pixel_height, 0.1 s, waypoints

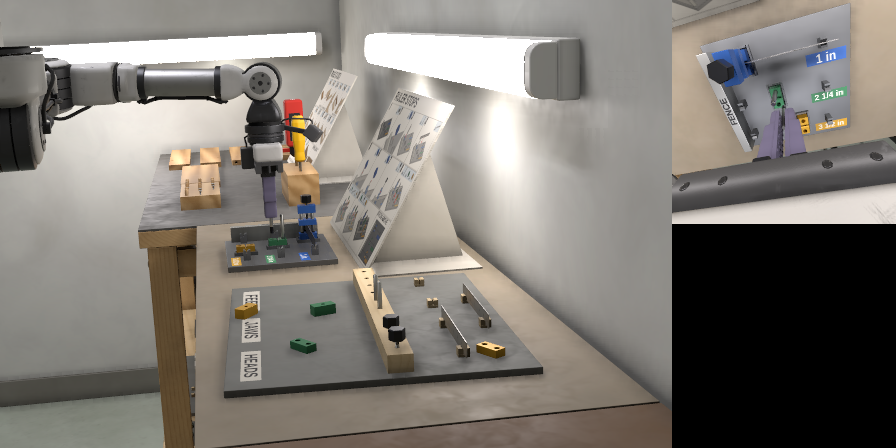R -130 322 1655, 0 100 -1, 13 -1 -99, 5. Base. Camera 404, -1 21 98, 100 5 0

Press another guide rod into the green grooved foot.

R269211078500500500495 B500500500
